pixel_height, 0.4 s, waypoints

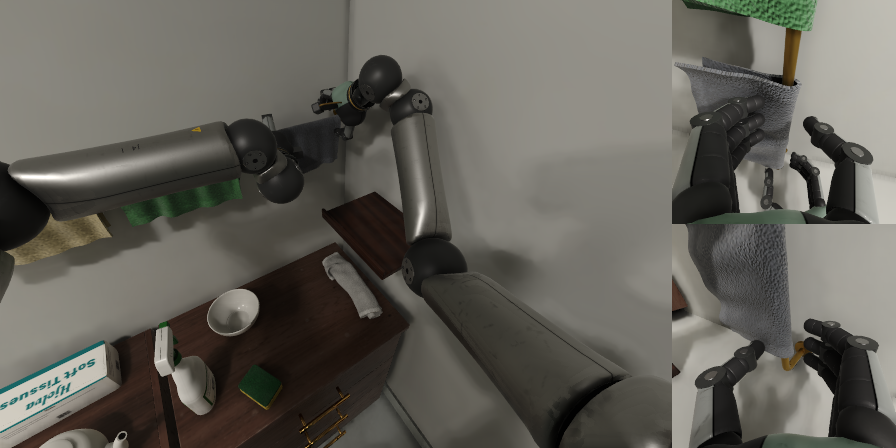R -4 274 708, -36 58 73, -31 -81 49, 46, tips 0 -32 145, 23 31 147, 0 31 147, -23 31 147. L -148 284 604, -25 15 96, -9 -99 13, 45, tips 0 32 145, 23 -30 146, 0 -30 147, -23 -30 147. Base. Head -8 42. Camera 808, 0 67 74, 100 0 0

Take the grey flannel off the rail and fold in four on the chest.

R333118534500500500499t500500500i500500500m500500500r500500500 L271139524500500500501t500500500i500501500m500500500r500500500 B500500500
